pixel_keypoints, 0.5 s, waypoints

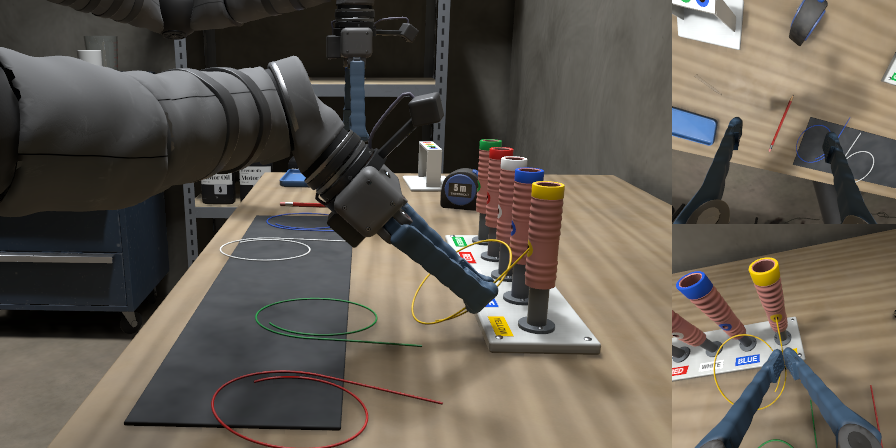R 133 64 619, 74 66 14, -5 26 -96, 0. L 30 -158 1098, 0 97 26, 7 26 -96, 124. Camera 270, 0 -97 -26

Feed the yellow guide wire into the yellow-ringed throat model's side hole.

R573433487664556484668564491 L517248500
